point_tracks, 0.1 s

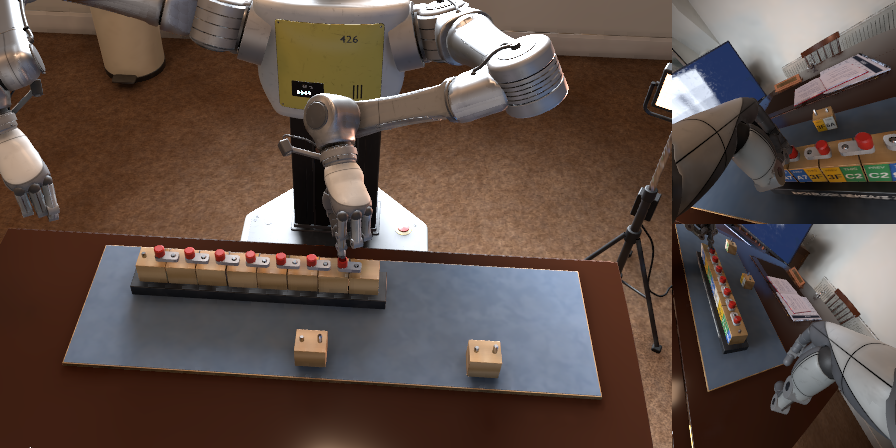R -492 -26 1310, 0 69 72, 59 59 -56, 16, tips 16 28 123, 17 74 124, 6 47 80, -11 43 71. L 11 45 1344, -1 88 47, -34 -44 83, 0, tips 22 -47 87, 18 -53 135, 7 -47 80, -11 -43 72. Base. Camera 1116, 1 -69 -72
0: (24.8, 154.5, 1.223)
1: (41.1, 201.9, 1.320)
2: (49.1, 214.1, 1.300)
3: (0.016, 0.028, 0.123)
4: (0.017, 0.074, 0.124)
5: (0.006, 0.047, 0.080)
6: (-0.011, 0.043, 0.071)
10: (342.0, 186.2, 1.288)
11: (339.3, 246.1, 1.352)
12: (343.3, 251.4, 1.336)
13: (0.022, -0.047, 0.087)
14: (0.018, -0.053, 0.135)
15: (0.007, -0.047, 0.080)
16: (-0.011, -0.043, 0.072)
base: (0.000, 0.000, 0.000)

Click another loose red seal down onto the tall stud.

0: (24.4, 156.4, 1.222)
1: (40.8, 203.6, 1.319)
2: (48.8, 215.9, 1.299)
3: (0.016, 0.028, 0.122)
4: (0.017, 0.073, 0.123)
6: (-0.010, 0.043, 0.071)
10: (340.5, 186.2, 1.280)
11: (338.3, 245.3, 1.347)
12: (342.2, 251.0, 1.331)
13: (0.023, -0.047, 0.087)
14: (0.019, -0.051, 0.134)
